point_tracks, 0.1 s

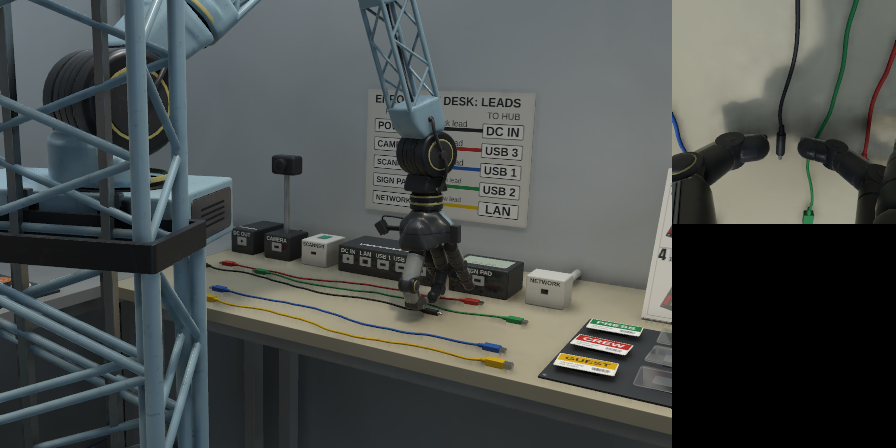R 168 147 1344, 3 98 18, 55 -17 82, 28, tips 0 -27 158, 30 123 158, 0 24 160, -30 123 158. Camera 419, 2 -98 -19
0: (425.6, 238.8, 1.322)
1: (420.0, 305.7, 1.325)
2: (431.5, 299.1, 1.364)
3: (0.000, -0.027, 0.158)
4: (0.030, 0.123, 0.158)
5: (0.000, 0.024, 0.160)
6: (-0.030, 0.123, 0.158)

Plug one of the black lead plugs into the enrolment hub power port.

0: (425.6, 241.6, 1.323)
1: (419.9, 308.4, 1.326)
2: (431.5, 301.8, 1.365)
3: (0.000, -0.026, 0.157)
4: (0.030, 0.125, 0.157)
6: (-0.030, 0.125, 0.157)
